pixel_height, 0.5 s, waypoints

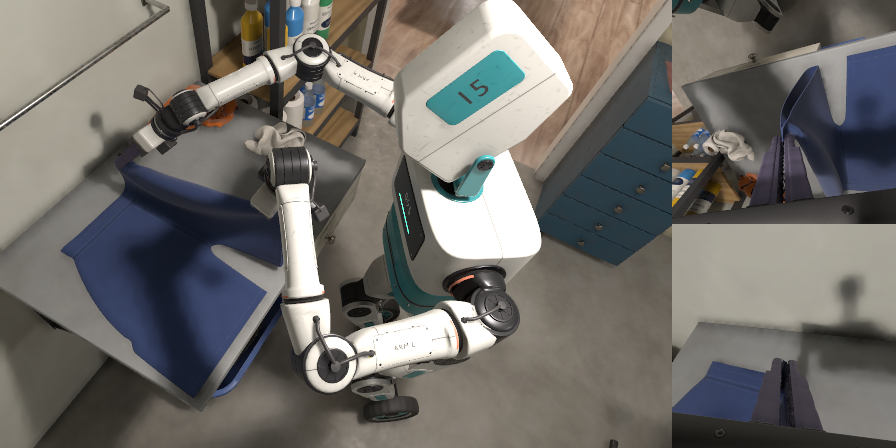R -415 900 738, -70 71 -4, 29 34 90, 8. L -33 779 570, -10 90 42, -56 30 -77, 3. Base. Camera 1201, 10 83 55, 99 -12 0

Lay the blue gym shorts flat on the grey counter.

R111167310494501506499 L256215441499491489497 B500500500
